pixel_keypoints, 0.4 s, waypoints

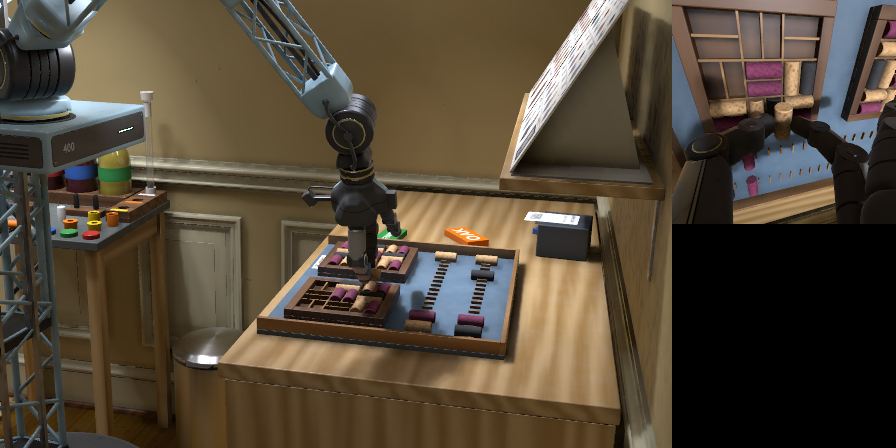R 56 74 1661, 11 87 48, 25 -50 83, 15, tips 0 -22 176, 30 113 167, 0 17 178, -30 116 164. Camera 616, 1 -96 -27

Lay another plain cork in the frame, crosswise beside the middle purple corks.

R496493473500584481503573474t500502499i500504497m500496499r500500500
